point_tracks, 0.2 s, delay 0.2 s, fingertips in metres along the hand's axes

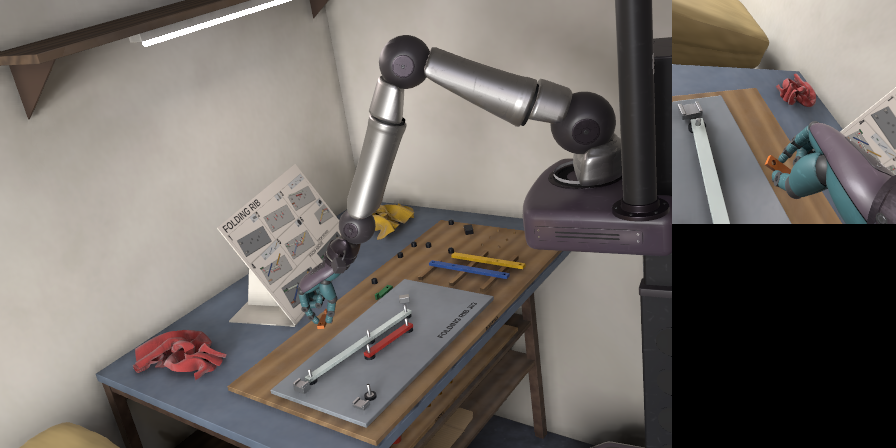R -31 207 1646, 18 90 39, -97 9 24, 5, tips 15 33 125, 15 61 125, 6 44 72, -10 40 64, -21 39 58. Base. Camera 1661, -18 -91 -38
0: (310.3, 269.0, 1.599)
1: (326.4, 316.6, 1.643)
2: (315.6, 317.3, 1.649)
3 thumb: (0.015, 0.033, 0.125)
4 index: (0.015, 0.061, 0.125)
5 middle: (0.006, 0.044, 0.072)
6 ring: (-0.010, 0.040, 0.064)
7 little: (-0.021, 0.039, 0.058)
base: (0.000, 0.000, 0.000)

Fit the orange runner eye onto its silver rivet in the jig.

0: (314.7, 274.2, 1.570)
1: (330.4, 321.9, 1.617)
2: (320.8, 324.3, 1.615)
3 thumb: (0.015, 0.036, 0.124)
4 index: (0.016, 0.059, 0.125)
